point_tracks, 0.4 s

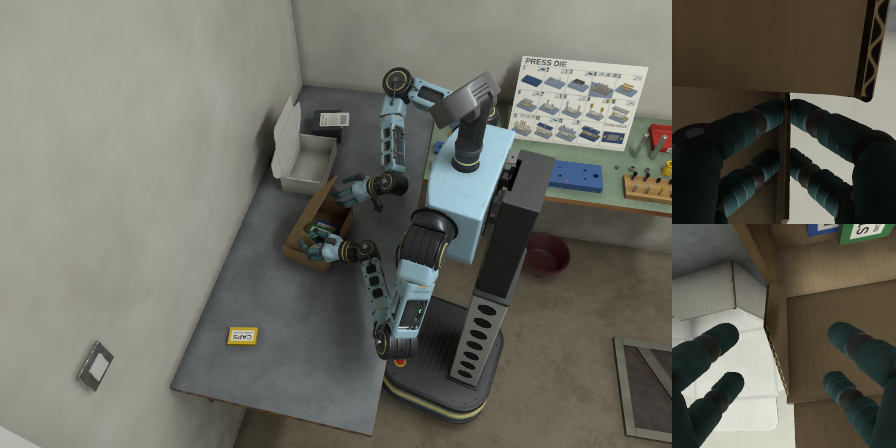R 21 -105 1715, -68 7 73, -55 62 -57, 54, tips 18 -36 131, 19 35 131, -19 35 131, -19 -36 131. L -101 61 1659, -90 -13 42, -36 79 -50, 0, tips 19 8 130, 19 -5 130, -19 -8 130, -19 5 130. Base. Camera 1462, -6 -61 -79
0: (368.1, 186.7, 1.627)
1: (347.4, 184.4, 1.736)
2: (335.2, 197.6, 1.694)
3: (0.018, -0.036, 0.131)
4: (0.019, 0.035, 0.131)
5: (-0.019, 0.035, 0.131)
6: (-0.019, -0.036, 0.131)
10: (337.1, 248.2, 1.608)
11: (301.8, 244.9, 1.653)
12: (304.2, 239.8, 1.664)
13: (0.019, 0.008, 0.130)
14: (0.019, -0.005, 0.130)
15: (-0.019, -0.008, 0.130)
16: (-0.019, 0.005, 0.130)
base: (0.000, 0.000, 0.000)

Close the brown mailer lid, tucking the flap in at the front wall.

0: (369.6, 179.4, 1.578)
1: (355.6, 182.6, 1.698)
2: (338.4, 190.8, 1.656)
4: (0.019, 0.036, 0.131)
10: (337.0, 248.4, 1.609)
11: (301.7, 245.2, 1.655)
12: (304.1, 240.1, 1.665)
13: (0.018, -0.008, 0.122)
14: (0.019, 0.022, 0.112)
15: (-0.018, 0.014, 0.117)
16: (-0.018, -0.024, 0.109)
